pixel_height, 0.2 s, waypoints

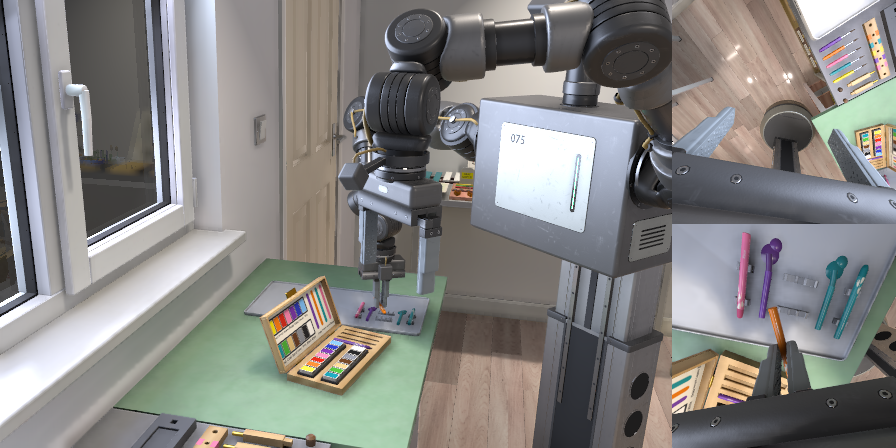R 126 685 1576, 0 100 0, 98 0 20, 9. L 81 298 796, 0 100 0, -53 0 85, 110. Base. Camera 756, 1 29 96, 100 -2 0

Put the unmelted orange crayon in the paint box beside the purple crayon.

R375304071500482500499 L395267457 B500500500
